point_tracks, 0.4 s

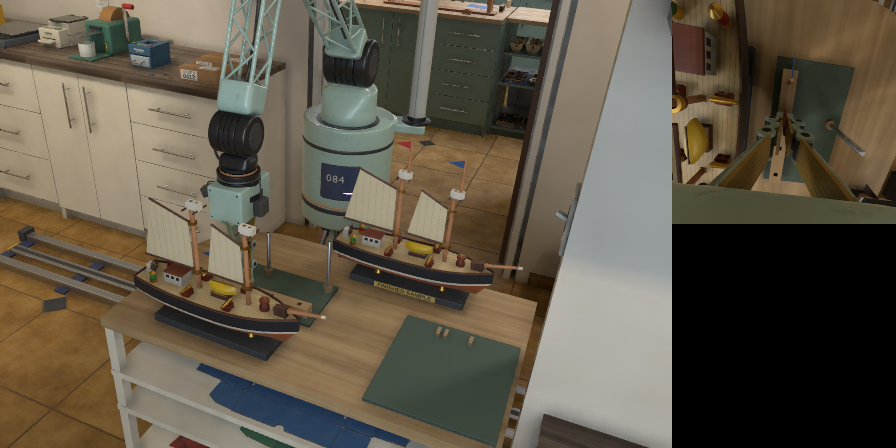R -207 116 1355, -3 87 48, 40 -43 81, 4. Base. Camera 1635, 4 -87 -49
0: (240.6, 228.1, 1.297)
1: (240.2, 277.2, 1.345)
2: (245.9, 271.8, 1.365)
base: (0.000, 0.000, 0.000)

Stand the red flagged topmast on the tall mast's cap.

0: (240.7, 207.2, 1.271)
1: (240.1, 257.5, 1.322)
2: (244.9, 253.2, 1.338)
